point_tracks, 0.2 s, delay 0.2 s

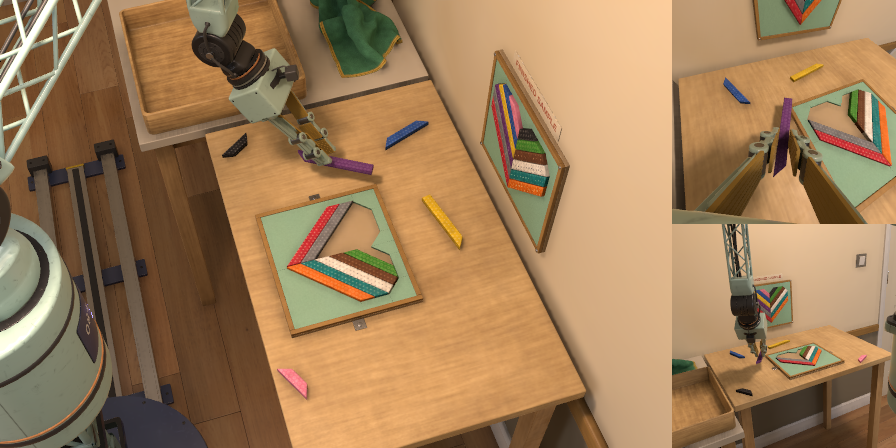R -30 -155 1890, 57 59 57, -26 79 -56, 19. Camera 2343, -3 -58 -82
0: (286.7, 112.2, 1.821)
1: (323.2, 142.9, 1.901)
2: (318.2, 156.7, 1.879)

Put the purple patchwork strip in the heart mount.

0: (288.2, 133.6, 1.782)
1: (323.2, 160.4, 1.869)
2: (323.4, 167.8, 1.857)
